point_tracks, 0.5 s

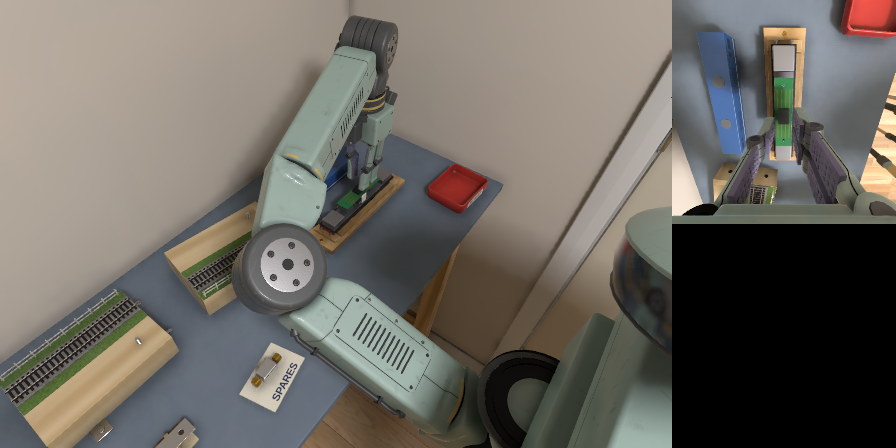R 45 -95 816, -1 68 74, 79 46 -41, 23. Base. Camera 636, 1 -67 -74
0: (363.1, 117.0, 0.728)
1: (350.2, 167.4, 0.825)
2: (368.7, 176.8, 0.808)
base: (0.000, 0.000, 0.000)

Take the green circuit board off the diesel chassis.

0: (362.5, 128.2, 0.745)
1: (349.9, 176.4, 0.842)
2: (368.1, 185.8, 0.824)
